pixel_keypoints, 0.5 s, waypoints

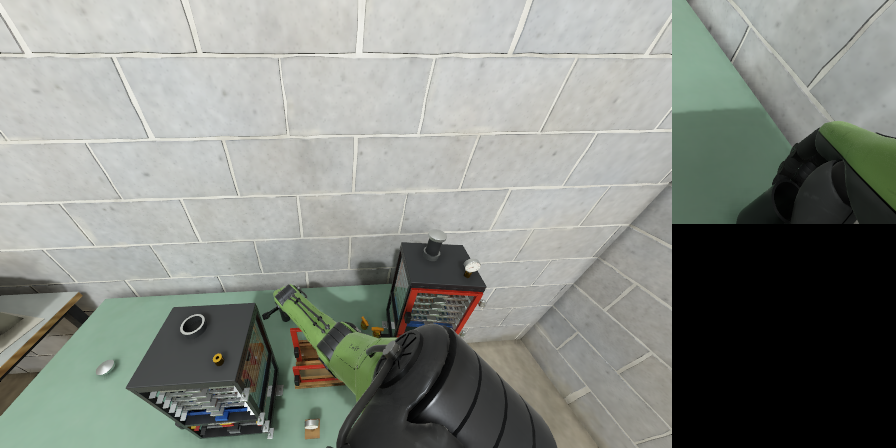R -208 343 903, 5 79 61, -50 -51 70, 31, tips 15 23 124, 24 69 125, 6 68 125, -10 38 58. Base. Head -51 36. Camera 1614, 0 -81 -59

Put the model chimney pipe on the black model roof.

R440591475448625483446614472t502521495i498488497m500491497r500500500
